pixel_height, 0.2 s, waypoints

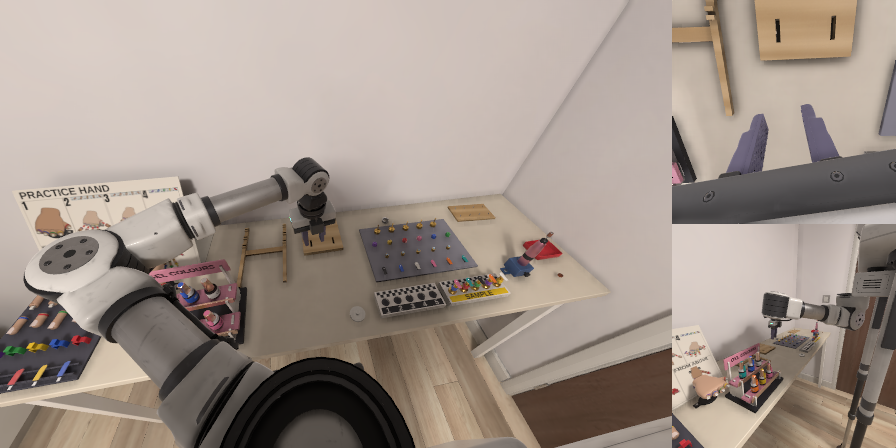R -64 491 431, -4 100 8, 93 1 36, 35. Base. Head -10 45. Camera 629, 0 71 71, 100 0 0

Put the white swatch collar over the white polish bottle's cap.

R332231126499503499500
